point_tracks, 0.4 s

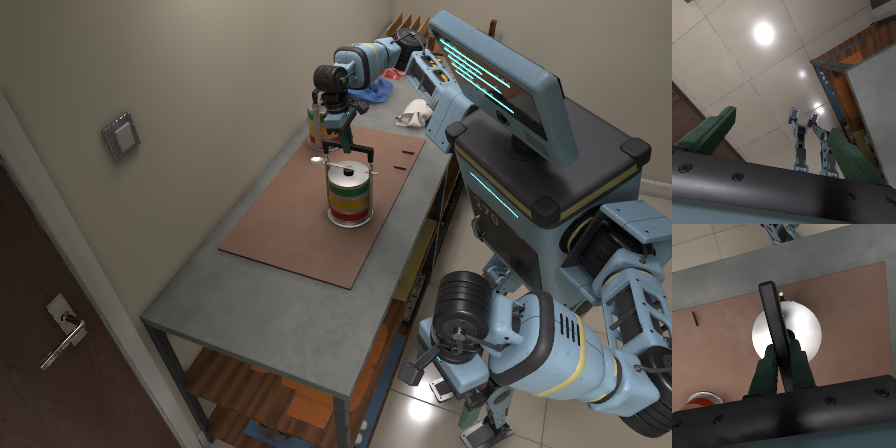R 36 -222 1399, 24 75 61, -38 65 -66, 15. L 170 256 765, 4 72 69, -40 -62 67, 110. Base. Camera 1077, -4 -72 -69
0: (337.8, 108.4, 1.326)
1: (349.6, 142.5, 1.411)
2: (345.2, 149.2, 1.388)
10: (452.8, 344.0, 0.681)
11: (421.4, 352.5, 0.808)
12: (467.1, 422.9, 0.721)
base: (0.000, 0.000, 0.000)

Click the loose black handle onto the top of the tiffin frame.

0: (338.3, 109.2, 1.328)
1: (349.2, 144.6, 1.408)
2: (346.7, 148.4, 1.395)
10: (453.1, 343.7, 0.681)
11: (421.5, 352.3, 0.808)
12: (467.3, 422.7, 0.721)
